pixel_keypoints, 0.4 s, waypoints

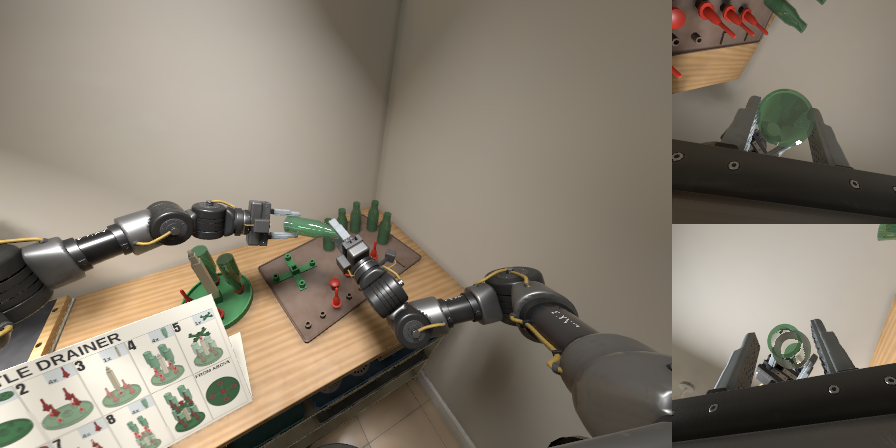R -3 20 613, -53 -65 55, 7 61 79, 56. L -117 2 641, 87 5 49, 14 -98 -16, 49. Base. Head -9 40. Camera 711, 0 -76 -65

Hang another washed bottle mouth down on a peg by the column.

R534560493506497492507522493 L403488486451477489448509487 B500500500
